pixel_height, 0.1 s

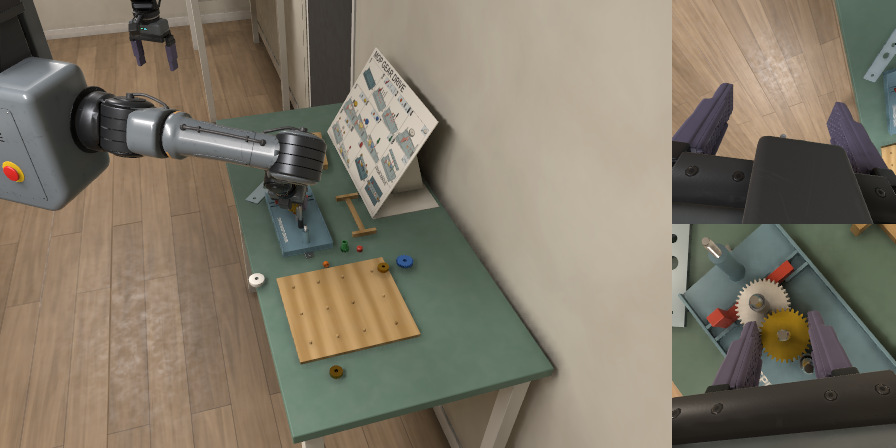R -117 1009 1269, 13 83 54, 97 0 -24, 45. L -505 695 1511, 0 100 0, 95 0 -31, 94. Base. Camera 1067, 0 65 76, 100 0 0

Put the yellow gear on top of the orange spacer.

R294202057500500500511 L156062372
